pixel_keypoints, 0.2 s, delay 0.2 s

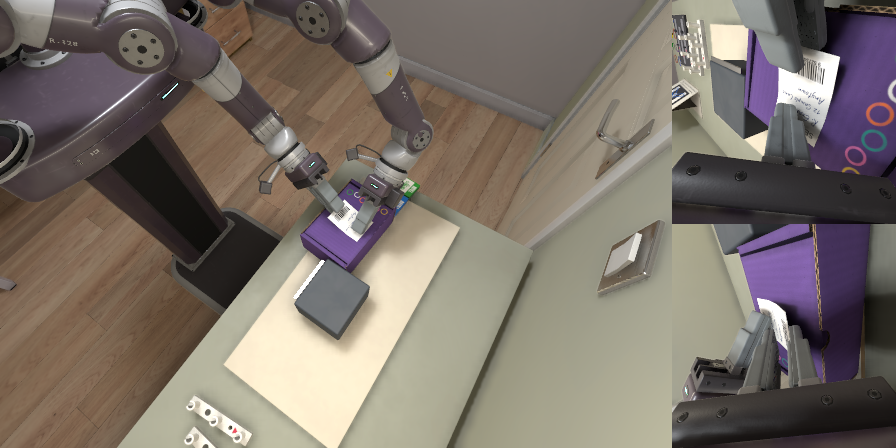R -3 -42 763, 63 71 31, -46 2 89, 14. L 52 6 751, -43 82 39, 46 -17 87, 0. Base. Camera 777, -3 -45 -89

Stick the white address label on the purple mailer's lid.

R448411498481474538473470531 L547434506523502510519506502 B500500500
